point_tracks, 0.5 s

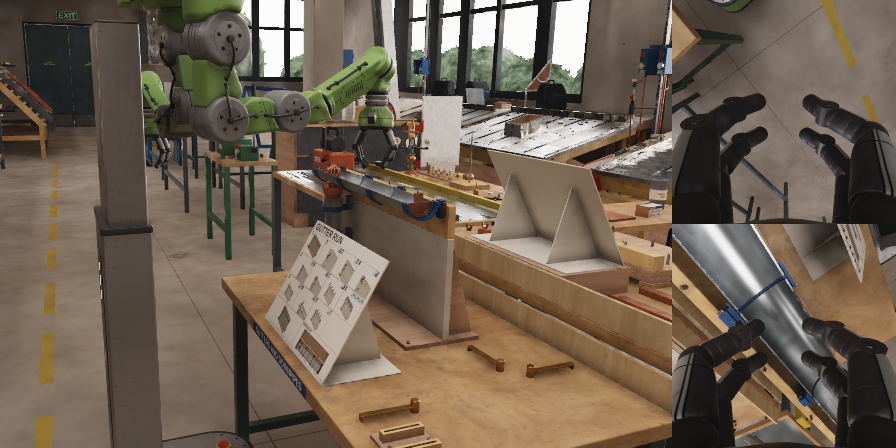R 103 -163 1728, -2 97 22, -98 -6 17, 33, tips 18 -25 146, 18 25 147, -18 25 147, -18 -25 147. L -609 -201 2155, -2 98 22, -98 -6 20, 33, tips 19 24 146, 18 -25 147, -18 -24 147, -18 24 147. Base. Camera 647, 2 -97 -22
0: (375.1, 116.1, 1.701)
1: (383.6, 162.2, 1.724)
2: (363.6, 161.3, 1.733)
3: (0.018, -0.025, 0.146)
4: (0.018, 0.025, 0.147)
5: (-0.018, 0.025, 0.147)
6: (-0.018, -0.025, 0.147)
10: (149.9, 125.8, 2.129)
11: (144.1, 161.9, 2.160)
12: (158.8, 162.6, 2.149)
13: (0.019, 0.024, 0.146)
14: (0.018, -0.025, 0.147)
15: (-0.018, -0.024, 0.147)
16: (-0.018, 0.024, 0.147)
base: (0.000, 0.000, 0.000)

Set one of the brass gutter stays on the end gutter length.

0: (375.7, 116.3, 1.700)
1: (384.1, 162.5, 1.722)
2: (364.0, 161.5, 1.732)
4: (0.018, 0.024, 0.146)
5: (-0.018, 0.026, 0.147)
6: (-0.018, -0.026, 0.147)
10: (150.1, 125.6, 2.127)
11: (144.3, 161.7, 2.159)
12: (159.1, 162.5, 2.148)
14: (0.018, -0.026, 0.147)
15: (-0.018, -0.023, 0.146)
base: (0.070, -0.137, -0.002)
